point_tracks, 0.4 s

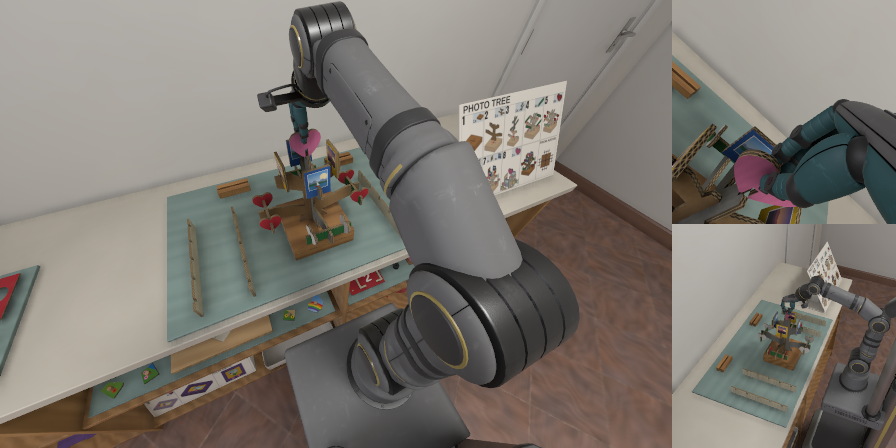R -67 -176 489, -3 59 81, -33 -76 55, 3, tips 13 31 105, 18 45 105, 4 47 105. Base. Head -23 51. Camera 577, 0 -63 -78
0: (295.2, 68.4, 0.393)
1: (303.0, 137.9, 0.483)
2: (300.0, 131.5, 0.495)
3: (0.013, 0.031, 0.105)
4: (0.018, 0.045, 0.105)
5: (0.004, 0.047, 0.105)
base: (0.000, 0.000, 0.000)
head: (-0.405, 0.888)

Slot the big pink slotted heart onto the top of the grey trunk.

0: (295.9, 76.7, 0.401)
1: (303.2, 143.0, 0.492)
2: (300.7, 137.3, 0.503)
3: (0.014, 0.038, 0.103)
4: (0.018, 0.041, 0.104)
5: (0.004, 0.046, 0.105)
head: (-0.403, 0.887)
